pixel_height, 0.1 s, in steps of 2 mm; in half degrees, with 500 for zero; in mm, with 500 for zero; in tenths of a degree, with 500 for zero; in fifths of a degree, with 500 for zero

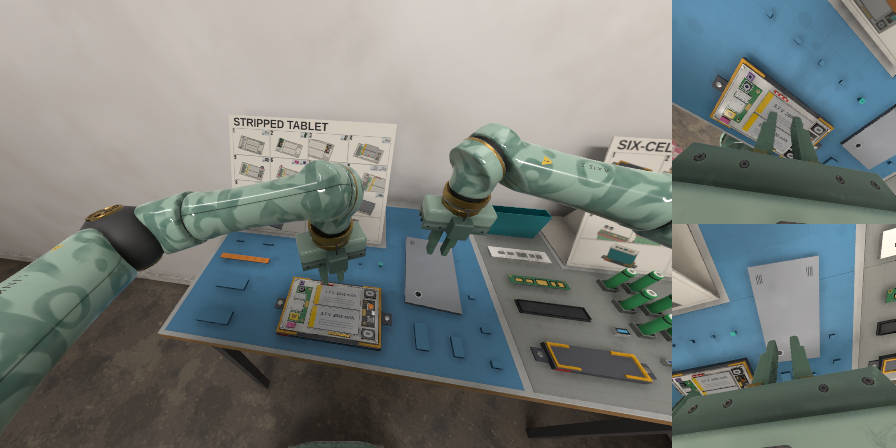R 214 370 298, 0 100 1, 99 0 -14, 18. L -7 392 244, 1 100 0, 96 -1 28, 21. Base. Head 0 45. Camera 1291, 0 71 71, 100 0 0

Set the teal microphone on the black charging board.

R415244460500500500500 L307265450500472500500 B500500500 E499500
